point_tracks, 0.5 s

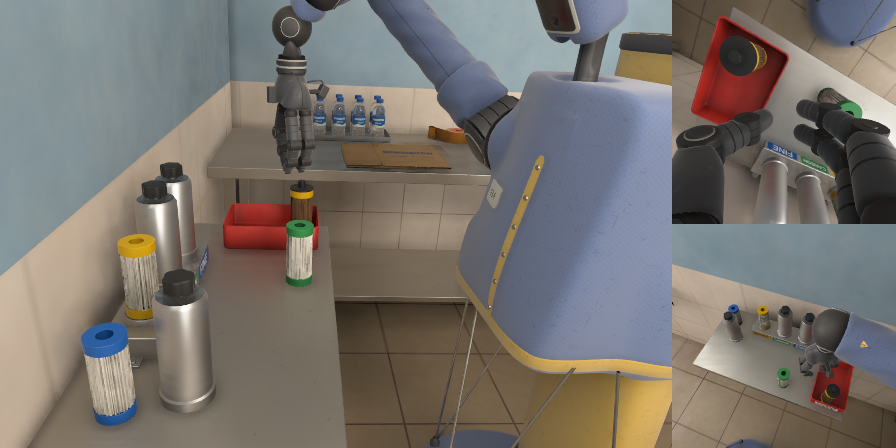R -97 -136 1060, -5 92 38, 46 36 -81, 24, tips 0 -24 177, 15 23 178, -15 22 178. Base. Camera 511, 5 -92 -39
0: (290.0, 101.8, 1.014)
1: (285.3, 156.6, 1.077)
2: (293.3, 161.8, 1.042)
3: (0.000, -0.024, 0.177)
4: (0.015, 0.023, 0.178)
5: (-0.015, 0.022, 0.178)
base: (0.000, 0.000, 0.000)

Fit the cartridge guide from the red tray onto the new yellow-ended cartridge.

0: (301.0, 111.2, 1.112)
1: (296.2, 160.8, 1.176)
2: (304.1, 165.8, 1.141)
4: (0.015, 0.022, 0.179)
5: (-0.015, 0.022, 0.179)
